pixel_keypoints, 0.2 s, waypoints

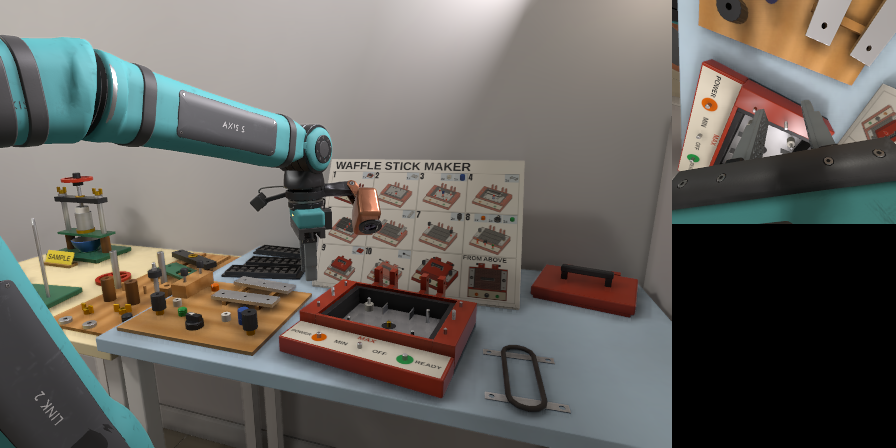R -51 85 786, 3 97 24, -23 -22 95, 41. Camera 368, -2 -97 -24

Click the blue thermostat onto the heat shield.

R432480489434583489438566491
